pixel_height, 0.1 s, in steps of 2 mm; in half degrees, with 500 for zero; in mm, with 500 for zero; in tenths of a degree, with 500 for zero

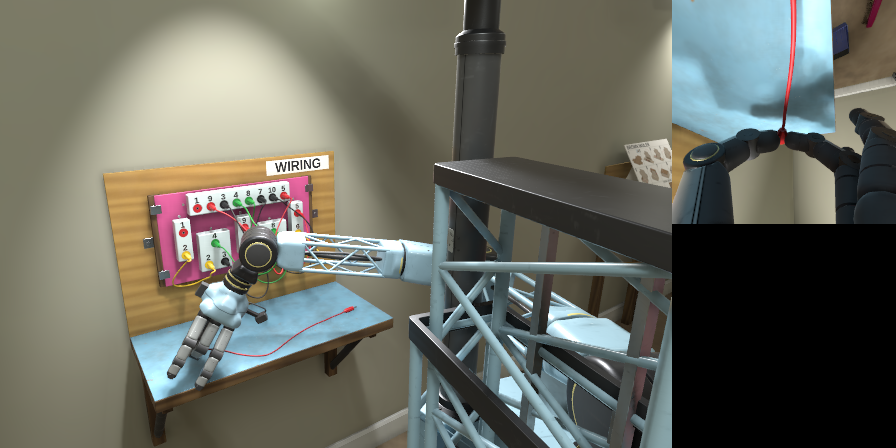R -322 557 887, -55 83 -8, 16 0 -99, 5, tips 0 -17 157, 30 94 176, 0 11 160, -30 94 176. Base. Camera 1342, 0 29 96, 100 1 0

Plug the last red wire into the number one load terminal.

R195347393500501500495t500507496i500500500m500488493r500501500 B500500500
